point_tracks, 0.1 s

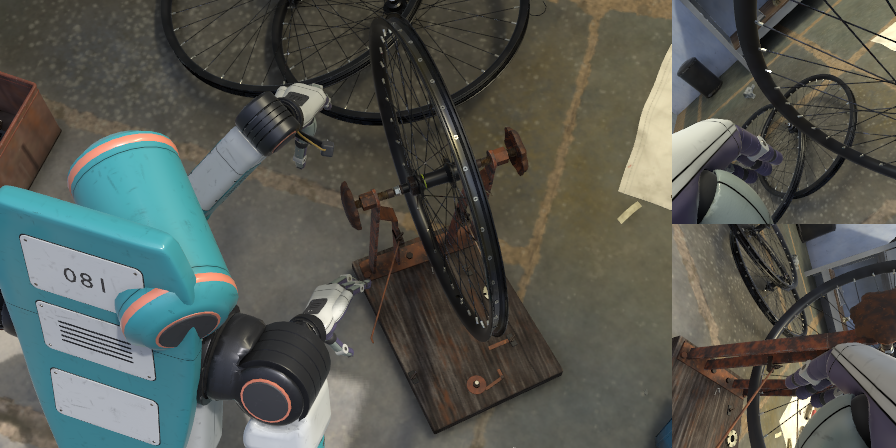R 24 161 1913, 58 32 75, 9 -94 33, 93, tips 15 -10 122, 21 103 119, 4 105 123, -13 105 119, -28 102 98. L -38 -149 1823, 6 42 90, -33 86 -38, 93, tips 15 10 122, 21 -103 119, 4 -105 123, -13 -106 119, -28 -102 98. Camera 2120, -6 -42 -90
0: (307.3, 298.5, 1.822)
1: (346.4, 349.7, 1.894)
2: (351.7, 285.7, 1.932)
3: (0.015, -0.010, 0.122)
4: (0.021, 0.103, 0.119)
5: (0.004, 0.105, 0.123)
6: (-0.013, 0.105, 0.119)
7: (-0.028, 0.102, 0.098)
10: (305.3, 92.2, 1.714)
11: (299.8, 160.5, 1.801)
12: (323.2, 102.7, 1.844)
13: (0.015, 0.010, 0.122)
14: (0.021, -0.103, 0.119)
15: (0.004, -0.105, 0.123)
16: (-0.013, -0.106, 0.119)
17: (-0.028, -0.102, 0.098)

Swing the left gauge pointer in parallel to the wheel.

0: (297.3, 292.3, 1.854)
1: (345.7, 338.8, 1.918)
2: (346.8, 275.4, 1.955)
10: (305.4, 92.2, 1.714)
11: (299.9, 160.5, 1.801)
12: (323.3, 102.7, 1.844)
